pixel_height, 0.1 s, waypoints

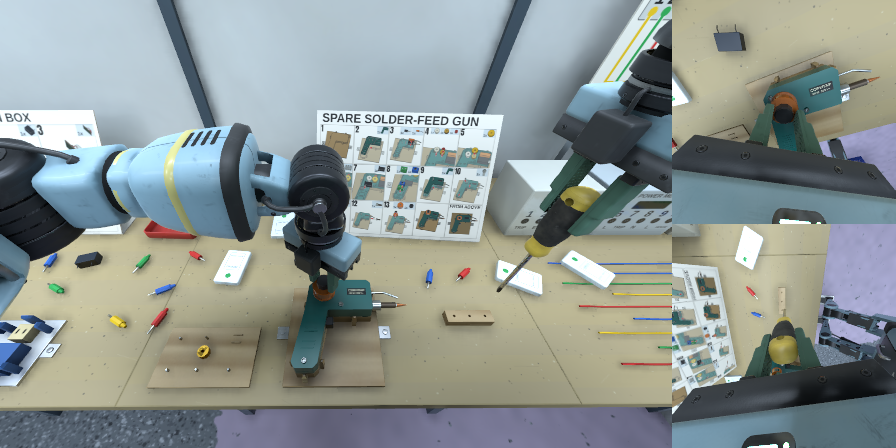R 267 195 214, 0 100 0, 22 0 -98, 31. L -22 386 247, 0 100 0, 84 0 -55, 29. Base. Head 0 45. Camera 492, 0 71 71, 100 0 0

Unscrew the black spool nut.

R568211297501499501469 L323278106500500500490 B500500500 E500499
